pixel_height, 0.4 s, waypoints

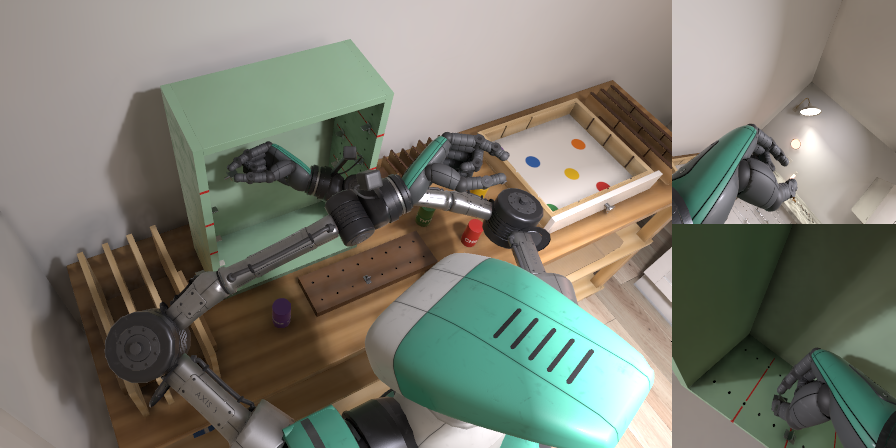R -103 762 641, -84 -12 -53, -52 -11 85, 2, tips 15 34 125, 16 58 126, 7 44 68, -10 41 61, -22 40 55. L 285 551 504, 97 -11 -20, -16 30 -94, 9, tips 15 -30 124, 15 -65 125, 7 -43 74, -10 -40 66, -22 -39 59. Base. Camera 1126, 8 81 57, 99 -10 0

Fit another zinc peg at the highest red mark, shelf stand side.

R225143389471505516498t501505499i501494498m500500500r500500500l500500501 L497166574500500500501t500500500i500500500m500500500r500500500l500500500 B500500500
